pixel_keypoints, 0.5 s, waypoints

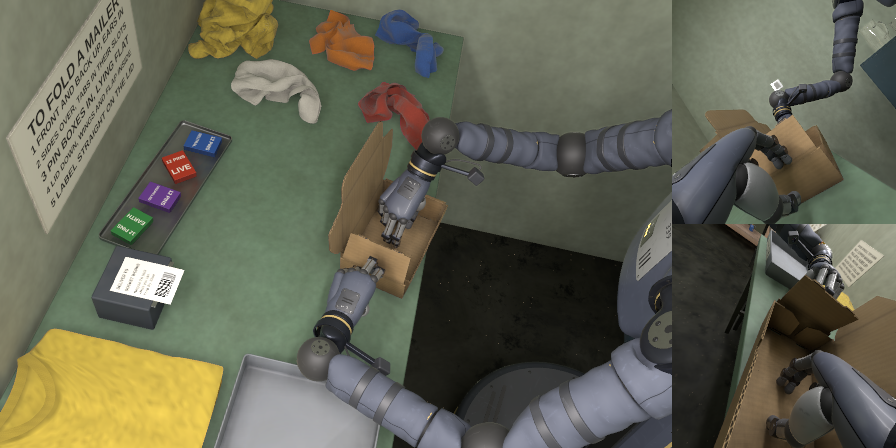R 136 16 1536, -8 59 80, -61 61 -51, 38, tips 15 21 125, 24 75 126, 6 71 126, -10 40 66, -22 39 59. L 66 116 1398, 25 -9 96, -32 93 17, 36, tips 15 -21 124, 24 -71 125, 6 -73 125, -10 -40 66, -22 -39 60. Base. Camera 1246, 7 -59 -80

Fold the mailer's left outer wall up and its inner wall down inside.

R571465511571505509557527513t500508498i499496498m500497499r500500498l501501498 L531561503537577503548532505t500501500i500499500m500501500r500500500l500500500 B500500500
